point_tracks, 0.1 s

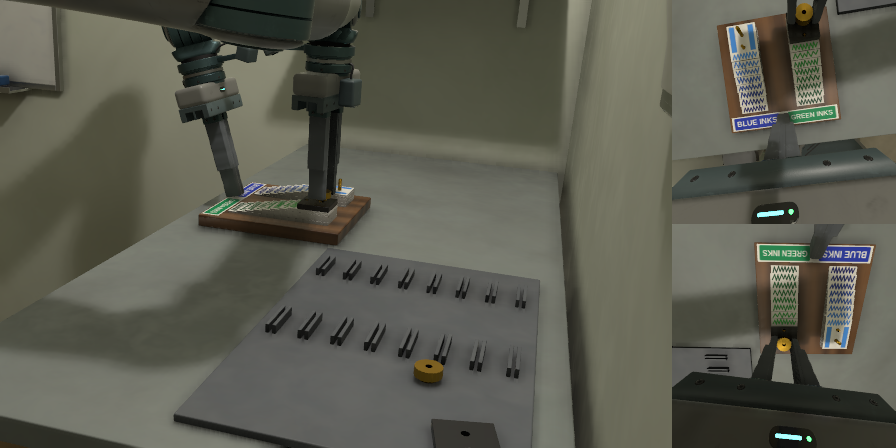R -20 -52 1060, -6 95 31, 39 -26 88, 25. L -160 -56 1156, 23 95 22, -26 28 -93, 0. Base. Camera 338, 6 -95 -30
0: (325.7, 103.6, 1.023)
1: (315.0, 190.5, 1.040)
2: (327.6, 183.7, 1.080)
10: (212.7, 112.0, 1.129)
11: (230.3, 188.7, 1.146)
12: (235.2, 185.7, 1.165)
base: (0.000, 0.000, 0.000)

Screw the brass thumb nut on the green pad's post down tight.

0: (325.7, 104.3, 1.024)
1: (311.0, 188.6, 1.052)
2: (330.8, 186.5, 1.070)
10: (212.9, 113.2, 1.130)
11: (230.3, 189.8, 1.147)
12: (235.3, 186.8, 1.166)
